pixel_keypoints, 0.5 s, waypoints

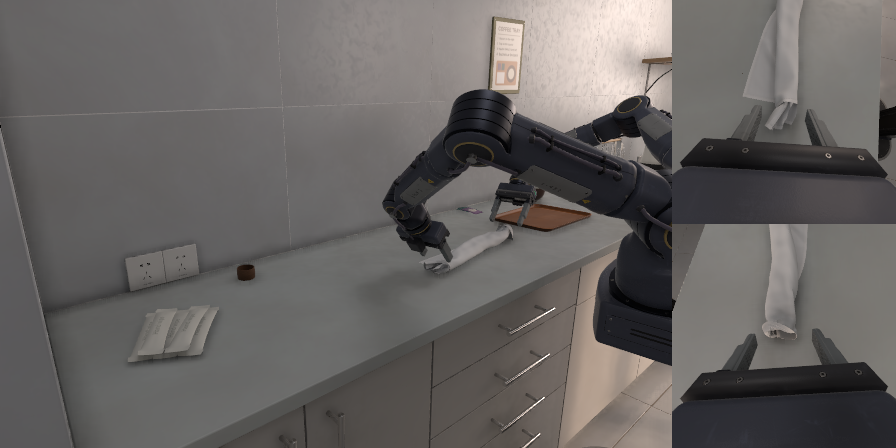R 536 -14 1383, -43 86 -27, -73 -16 67, 78. L 249 74 1098, 48 57 66, 73 17 -67, 62. Base. Camera 430, -3 -96 -27

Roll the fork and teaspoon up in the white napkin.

R677462486682516483648507488 L590517531620561530592551528 B500500500
